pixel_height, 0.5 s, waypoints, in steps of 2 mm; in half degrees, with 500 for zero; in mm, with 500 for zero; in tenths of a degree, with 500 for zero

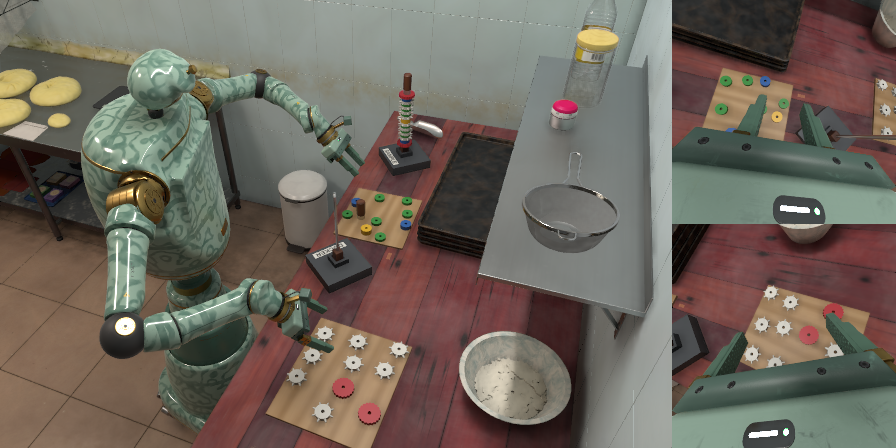R -74 1109 876, 70 70 10, 14 0 -99, 110. L 24 1054 1465, 66 71 -24, -34 -1 -94, 48. Base. Camera 2120, -3 66 75, 100 4 0

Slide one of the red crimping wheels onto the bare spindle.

R325345470 L357184497 B500500500
